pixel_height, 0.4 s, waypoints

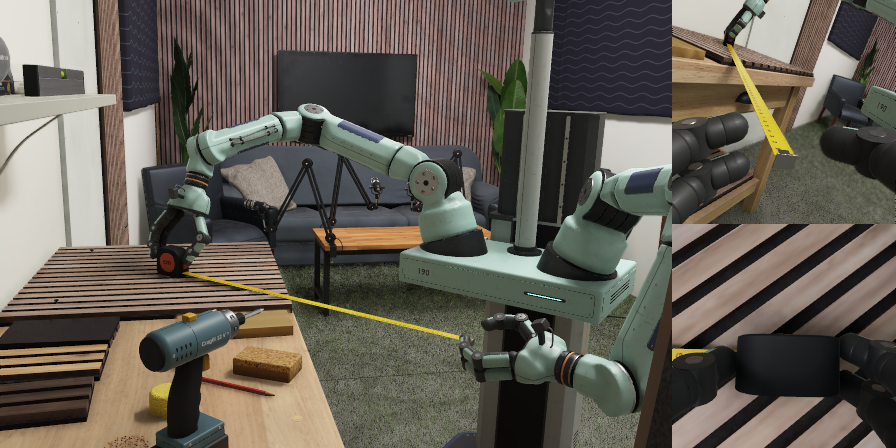R -393 410 1542, -24 91 -33, -87 -5 49, 70, tips 0 -45 172, 15 48 179, -15 48 179. L 281 459 1166, -68 -1 73, 68 -37 63, 50, tips 0 37 167, 15 -34 169, -15 -36 169. Camera 481, 0 20 98, 100 -2 0

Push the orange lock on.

R174250081500500501526t500483504i500512499m500511499 L475335021500500500509t500504500i500494500m500495500
